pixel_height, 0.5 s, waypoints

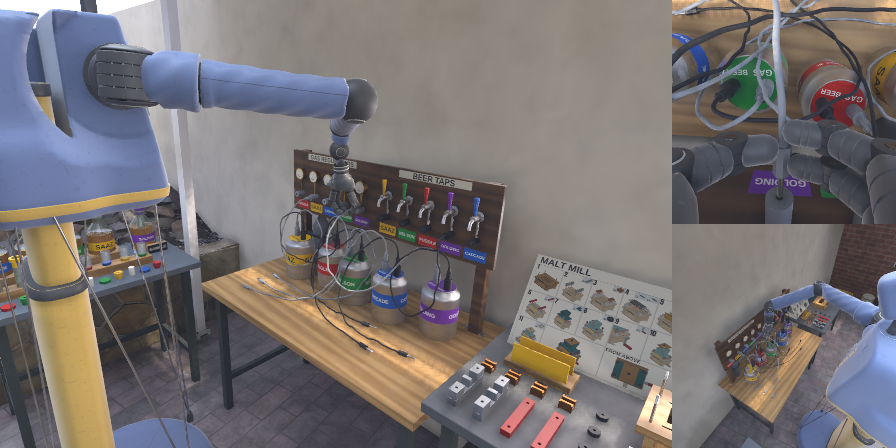R 47 487 1637, 11 99 9, -70 2 71, 4, tips 0 -16 159, 15 8 161, -15 14 161. Base. Camera 845, 1 31 95, 100 -2 0

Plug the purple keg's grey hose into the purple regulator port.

R346212358500500500496t500518489i500485490m500484491 B500500500
